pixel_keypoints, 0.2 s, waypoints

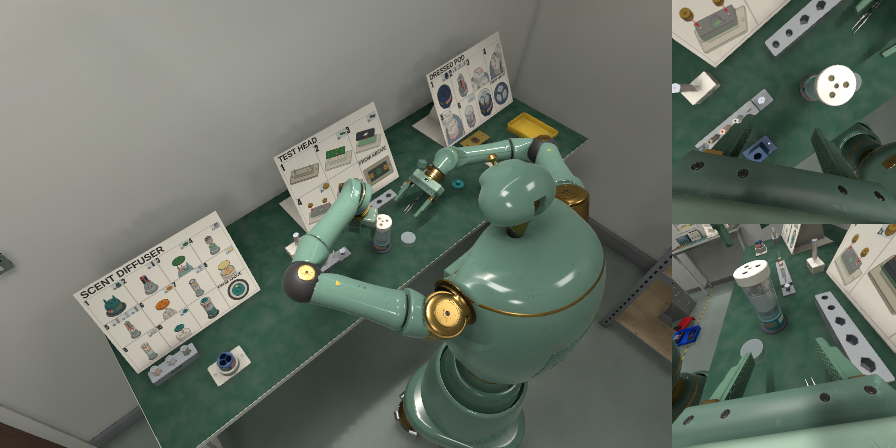R 242 -59 1498, -64 76 11, -61 -59 53, 85. L 66 20 1331, 8 45 89, 98 15 -16, 80. Base. Camera 2090, -6 -60 -79

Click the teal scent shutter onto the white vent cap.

R612423492592474515580443522 L505500474520517489488527471 B500500500
